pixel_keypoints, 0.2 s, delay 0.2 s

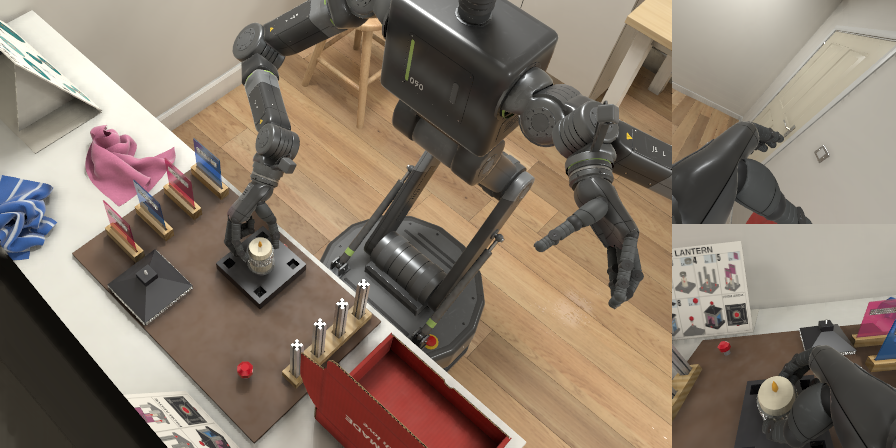R -162 52 1529, 24 92 32, -90 33 -29, 52, tips 17 11 124, 21 78 126, 4 78 125, -10 40 66, -21 39 60. L 325 60 976, -61 73 -29, -79 -56 26, 96, tips 15 12 123, 21 -106 124, 4 -106 125, -13 -107 122, -28 -104 102. Base. Camera 2205, 5 -55 -84

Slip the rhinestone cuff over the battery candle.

R407467514435538512410552515t501505499i500495499m499499500r499500500l500500499 L787468500 B500500500
